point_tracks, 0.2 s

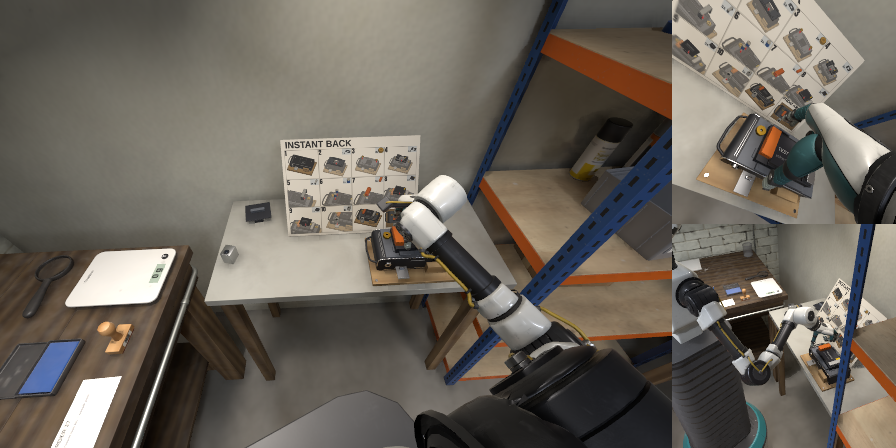R 177 12 741, 0 69 72, -5 -72 69, 96, tips 15 -9 124, 24 102 126, 6 102 125, -10 40 66, -22 39 59. Base. Head -26 46. Camera 1537, 0 -69 -72
0: (411.1, 192.9, 0.654)
1: (407.0, 244.8, 0.701)
2: (397.6, 212.4, 0.781)
3: (0.015, -0.009, 0.124)
4: (0.024, 0.102, 0.126)
5: (0.006, 0.102, 0.125)
6: (-0.010, 0.040, 0.066)
7: (-0.022, 0.039, 0.059)
base: (0.000, 0.000, 0.000)
head: (-0.450, 0.798)

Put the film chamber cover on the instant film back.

0: (392.6, 198.0, 0.644)
1: (389.9, 250.3, 0.691)
2: (382.1, 217.1, 0.771)
4: (0.023, 0.101, 0.126)
5: (0.006, 0.103, 0.125)
7: (-0.021, 0.039, 0.059)
